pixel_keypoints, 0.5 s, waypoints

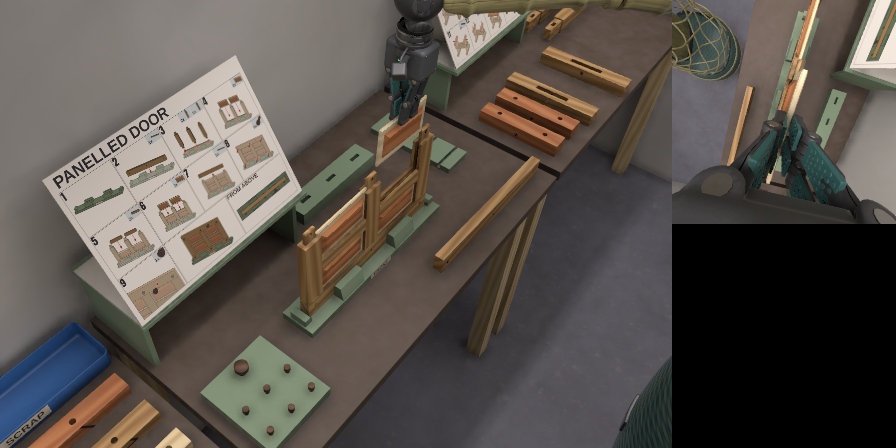R 127 -212 1291, -4 70 71, -77 -47 42, 6. Camera 1187, 0 -66 -75

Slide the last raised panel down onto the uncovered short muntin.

R573267517569351518561345515
